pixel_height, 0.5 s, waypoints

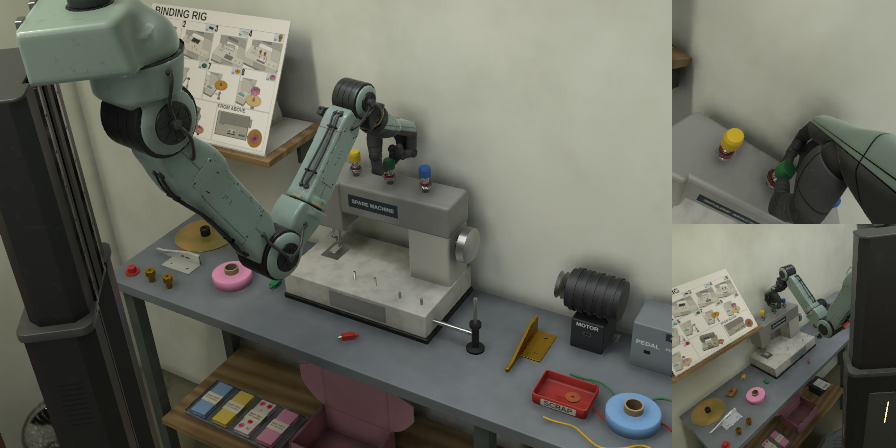R 46 889 1695, 3 100 4, 63 -4 78, 9, tips 22 35 128, 24 74 130, 8 52 85, -13 48 76. Base. Camera 1205, -4 52 86, 100 9 0

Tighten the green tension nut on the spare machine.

R389168317500547500491t502515493i503484491m500500492r500501495
